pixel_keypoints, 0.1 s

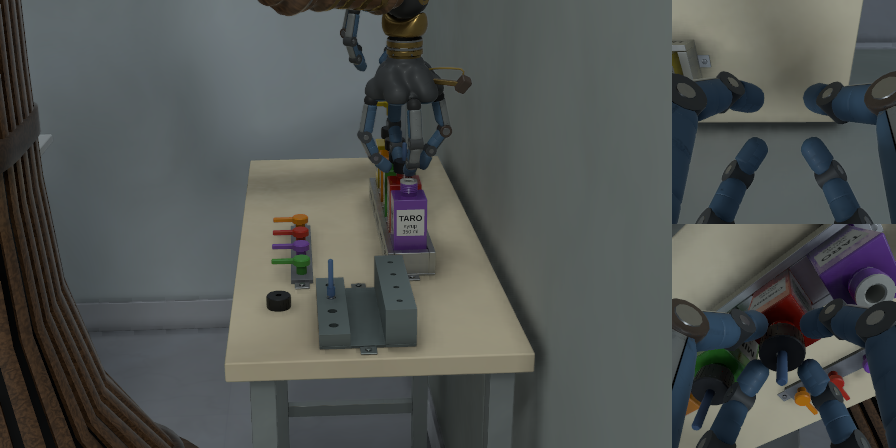R 116 -108 1764, 2 94 34, -98 9 -19, 43, tips 0 -31 179, 31 0 179, 0 31 179, -32 0 179. L 77 -342 2162, 1 94 34, -73 -22 64, 50, tips 0 35 178, 35 0 178, 0 -35 178, -35 1 178. Base. Camera 656, -1 -94 -34

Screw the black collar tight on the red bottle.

R567301500581403500552407501t500504500i496500500m501495500r504500500 L536168500522252501549258499t500500500i501500500m500500500r500500500 B500500500
